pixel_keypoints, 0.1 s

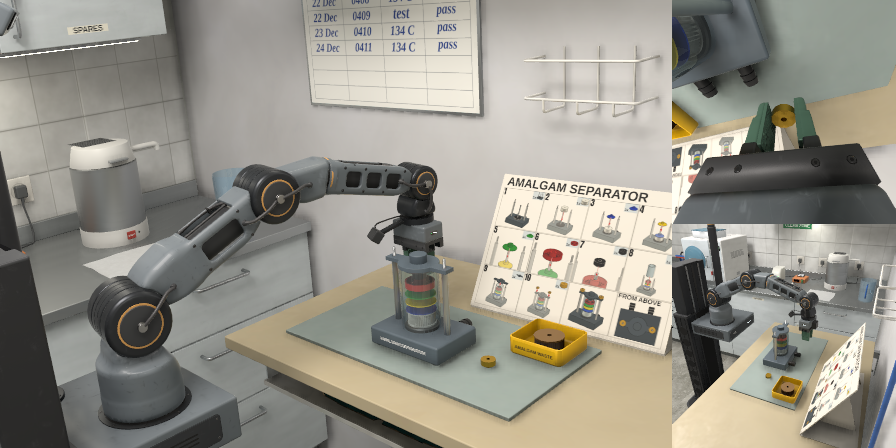R 176 91 1608, 9 95 30, -61 -18 77, 26. Base. Camera 690, -9 -95 -29

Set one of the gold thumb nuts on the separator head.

R574456483585541488570538478 B500500500
